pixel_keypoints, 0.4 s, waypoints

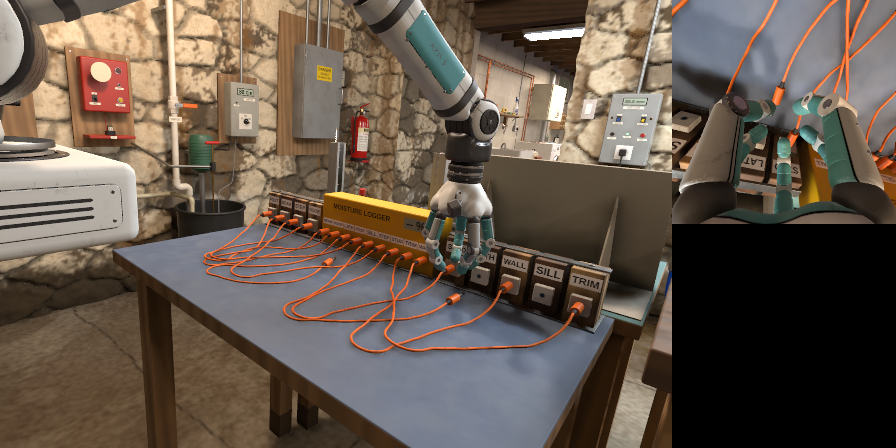R 219 67 746, -5 96 26, -22 -27 94, 44, tips 0 -30 147, 29 -10 146, 17 24 146, -18 25 146, -29 -9 147. Base. Camera 1074, 6 -97 -24

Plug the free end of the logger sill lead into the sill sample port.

R630459494631563496612547488t500500500i500500500m501501500r500500500l501500501 B500500500
